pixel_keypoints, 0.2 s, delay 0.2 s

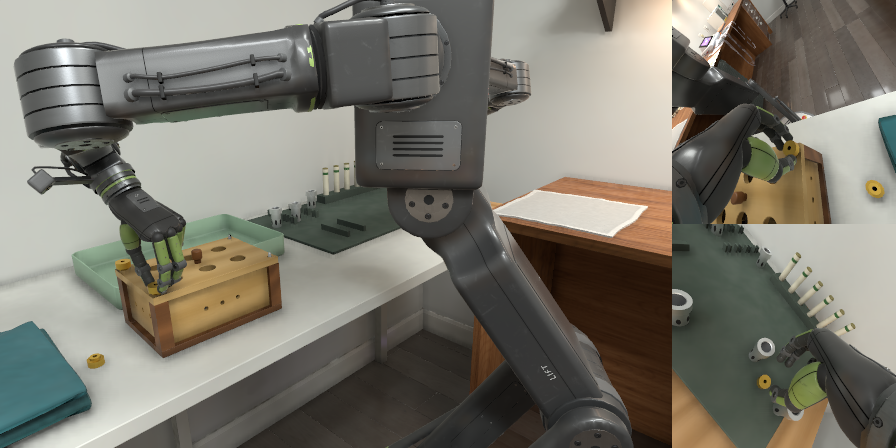R 271 -135 1515, 3 95 31, -91 -10 41, 35, tips 15 22 124, 24 72 125, 6 72 125, -10 40 66, -21 40 59. L -273 86 746, 5 95 32, -90 -10 43, 15, tips 15 -32 124, 24 -65 126, 6 -60 124, -10 -42 56, -22 -41 51. Base. Camera 1192, -3 -95 -31

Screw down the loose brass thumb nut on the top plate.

R587375500t500500500i500500500r500500500l500500500 L307471497315583493327585502t500501500i500499500m500499500r499500501l501501501 B500500500
